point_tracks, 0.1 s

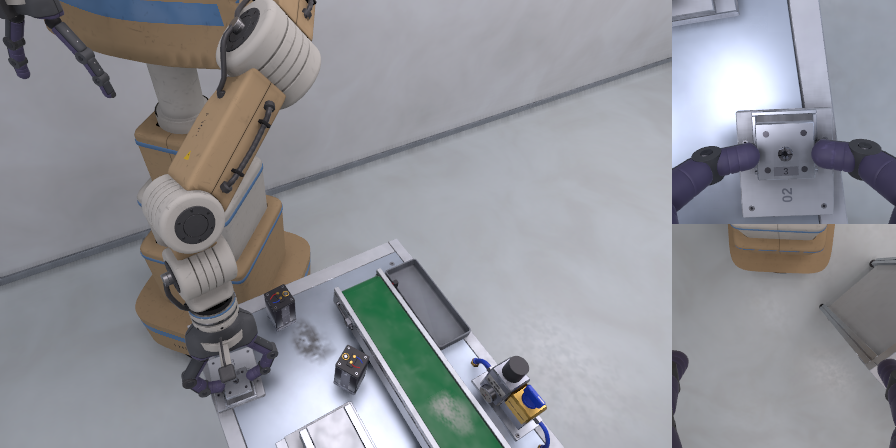R -403 -215 623, -4 65 75, 96 24 -16, 126, tips 0 -74 146, 0 74 147. L -147 239 628, 5 81 58, -93 25 -28, 31, tips 0 25 131, 0 -23 131. Camera 1461, 4 -66 -75
0: (20.5, -8.8, 0.532)
1: (21.3, 68.8, 0.634)
2: (105.8, 87.4, 0.612)
3: (0.000, -0.074, 0.146)
4: (0.000, 0.074, 0.147)
10: (219.8, 329.1, 0.558)
11: (219.2, 389.1, 0.621)
12: (253.3, 376.8, 0.635)
13: (0.000, 0.025, 0.131)
14: (0.000, -0.023, 0.131)

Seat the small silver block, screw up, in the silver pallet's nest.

0: (20.5, -8.7, 0.532)
1: (21.2, 68.9, 0.634)
2: (105.7, 87.5, 0.612)
10: (219.4, 329.4, 0.557)
11: (223.9, 387.7, 0.622)
12: (248.3, 378.9, 0.632)
13: (0.000, 0.020, 0.128)
14: (0.000, -0.016, 0.128)
